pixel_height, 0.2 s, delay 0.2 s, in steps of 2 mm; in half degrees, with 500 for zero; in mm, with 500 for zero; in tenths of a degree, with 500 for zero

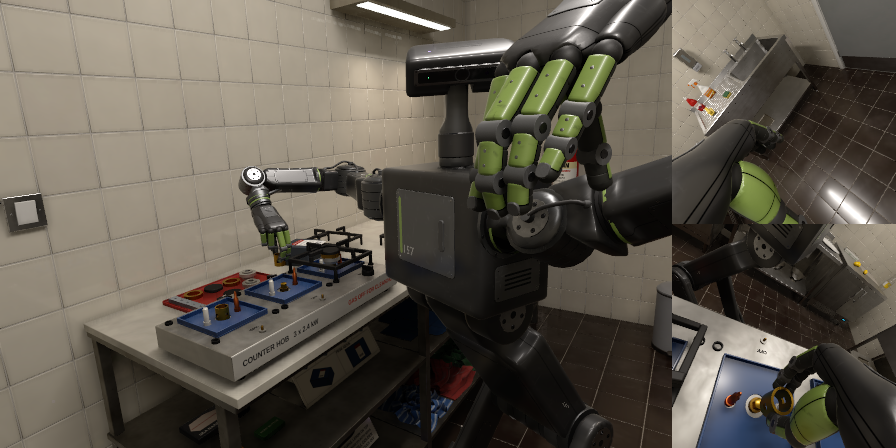R -172 325 1145, 0 100 1, 54 0 -84, 24, tips 15 26 124, 24 65 126, 7 65 125, -10 43 56, -22 41 51. L 146 48 311, 0 100 0, 89 0 46, 96, tips 15 12 123, 21 -106 124, 4 -106 125, -13 -107 122, -28 -104 102. Base. Camera 1350, -1 21 98, 100 6 0

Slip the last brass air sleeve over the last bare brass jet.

R282267497499489500485t502519495i498490497m500493497r500500500l501500501 L547183651 B500500500
